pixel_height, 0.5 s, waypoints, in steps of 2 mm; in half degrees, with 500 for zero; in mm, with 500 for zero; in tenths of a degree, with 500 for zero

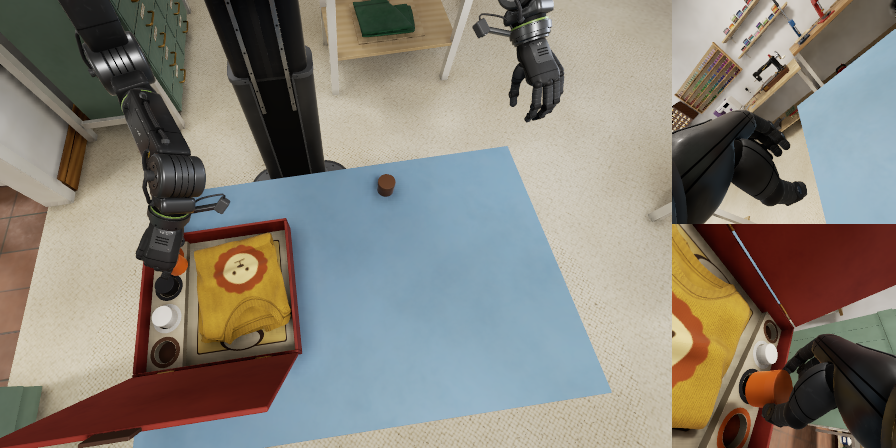R -343 613 197, -41 91 7, -15 1 -99, 23, tips 13 15 104, 12 63 105, 5 38 52, -8 35 47, -18 35 43. L 340 526 470, 9 97 -24, -30 26 92, 40, tips 12 -13 104, 18 -66 105, 3 -66 105, -10 -66 102, -23 -68 92. Base. Camera 1529, -4 91 40, 100 4 0

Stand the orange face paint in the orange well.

R154250449500553501485t501515497i502486497m500500500r500500500l500500500 L521107501500500500499t500501500i500500500m500499500r500500500l500500501 B500500500
